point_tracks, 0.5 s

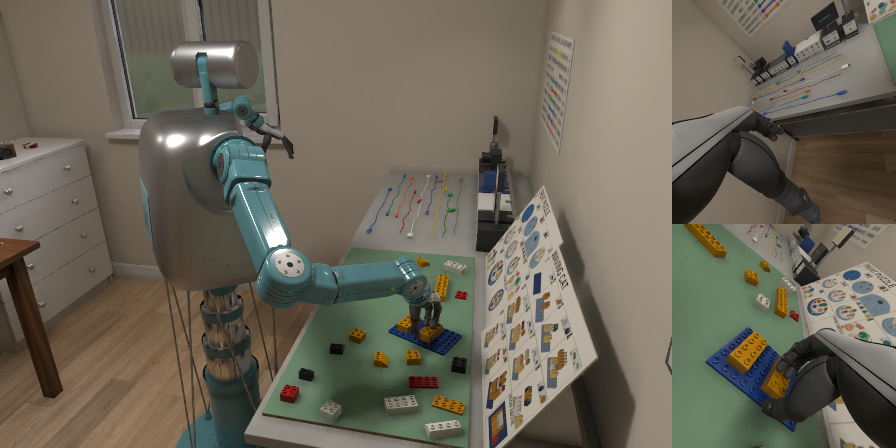R 216 256 1262, 4 92 39, 65 -32 69, 40, tips 15 18 125, 24 74 125, 6 74 124. L -222 -246 1913, 4 92 38, -90 19 -38, 96, tips 15 12 123, 21 -106 124, 4 -106 125. Base. Camera 781, -3 -92 -39
0: (424.4, 284.5, 1.215)
1: (416.3, 332.8, 1.241)
2: (429.2, 321.6, 1.283)
3: (0.015, 0.018, 0.125)
4: (0.024, 0.074, 0.125)
5: (0.006, 0.074, 0.124)
10: (272.7, 124.9, 1.866)
11: (260.5, 159.2, 1.890)
12: (290.0, 154.7, 1.935)
13: (0.015, 0.012, 0.123)
14: (0.021, -0.106, 0.124)
15: (0.004, -0.106, 0.125)
base: (0.000, 0.000, 0.000)

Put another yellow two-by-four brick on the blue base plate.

0: (424.3, 286.1, 1.216)
1: (415.5, 334.8, 1.240)
2: (429.2, 323.0, 1.285)
3: (0.015, 0.018, 0.124)
4: (0.024, 0.078, 0.126)
5: (0.006, 0.078, 0.126)
10: (273.1, 124.9, 1.866)
11: (260.8, 159.2, 1.890)
12: (290.3, 154.8, 1.934)
